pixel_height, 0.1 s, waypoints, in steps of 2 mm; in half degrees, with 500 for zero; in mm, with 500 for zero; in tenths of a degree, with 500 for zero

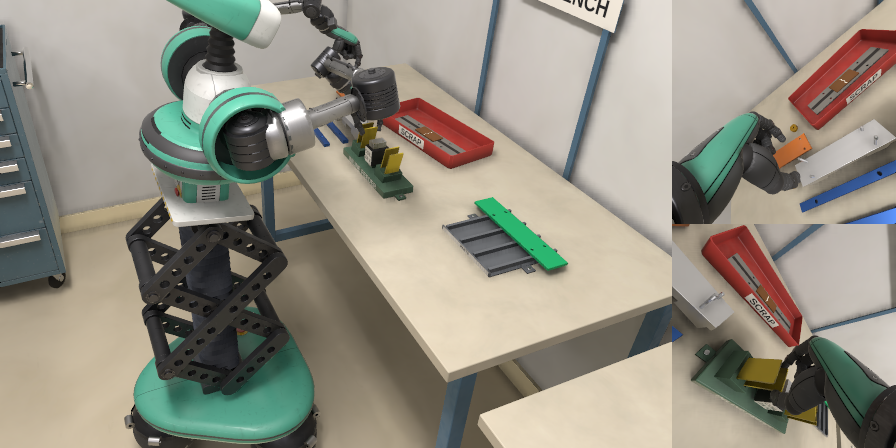R 114 787 1555, 18 92 -33, 91 -3 40, 22, tips 14 22 124, 15 72 126, 6 45 66, -10 42 58, -22 41 53. L 49 724 1833, 0 100 0, -92 0 -40, 34, tips 15 -13 125, 15 -80 125, 6 -44 74, -10 -40 66, -21 -40 60. Base. Camera 1750, 1 58 81, 100 -2 0

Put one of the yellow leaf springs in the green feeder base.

R369128479500500500484t500506499i501493499m500500500r500500500l500500500 L345066513500500500501t500501500i500500500m500500499r500500500l500500499 B500500500
